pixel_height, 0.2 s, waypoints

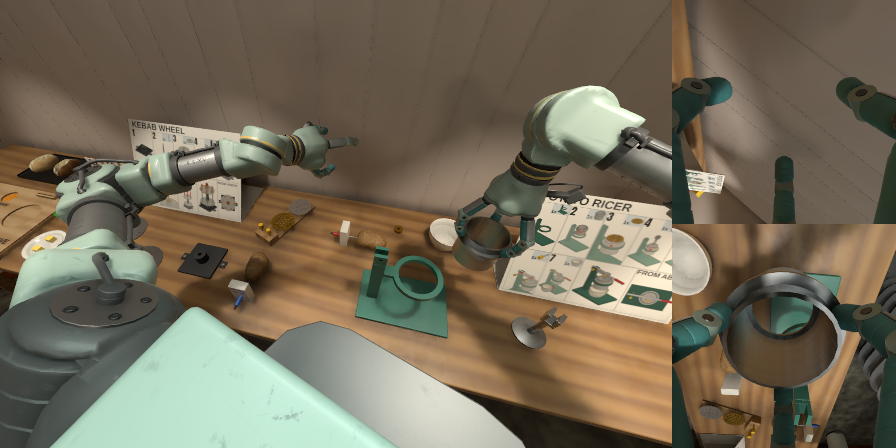R 312 402 326, 0 100 0, -62 0 -78, 82, tips 0 -51 147, 42 24 147, -43 24 146. L 0 352 562, 56 41 72, -58 -44 69, 88, tips 0 52 147, 45 -26 147, -45 -26 147. Base. Head 30 49. Camera 683, 0 75 66, 100 0 0

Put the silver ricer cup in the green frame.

R487232281500500500485t500522496i471485492m529484491 L335146331500500500501t500500500i500500500m500500500 B496513508
